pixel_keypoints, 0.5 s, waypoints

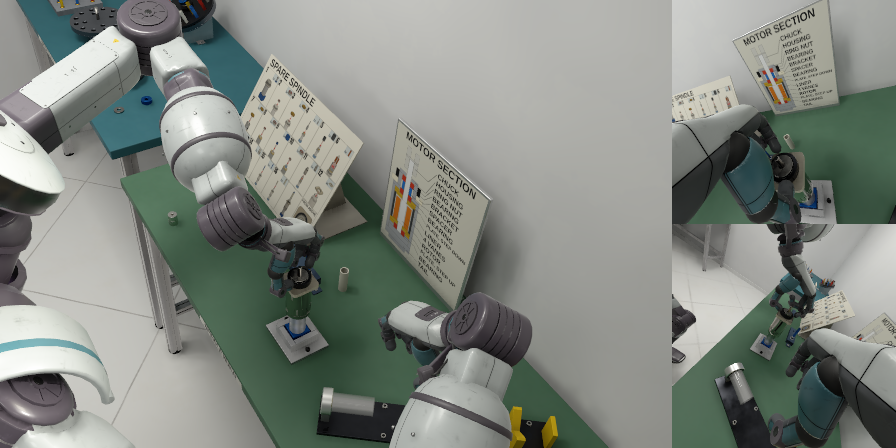R 116 233 1092, -7 71 70, -50 -64 59, 41, tips 22 15 146, 22 100 148, 9 54 93. L -72 102 1246, 7 76 64, -54 57 -62, 30, tips 24 -23 133, 24 -93 135, 9 -54 92. Base. Camera 1143, 7 -71 -70

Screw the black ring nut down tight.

R579641500578727500557685500t500500500i500500500m500500500 L454517491461593499461567499t500500500i500500500m500500499 B500500500
